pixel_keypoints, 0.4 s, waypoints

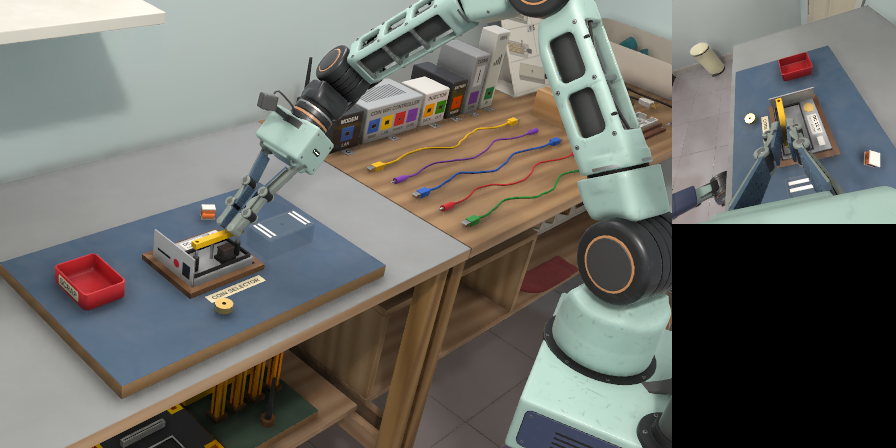R -153 -7 1252, -59 80 -9, -70 -46 55, 10. Camera 757, 15 -85 -50

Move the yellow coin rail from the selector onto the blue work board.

R471429500428529502419519498
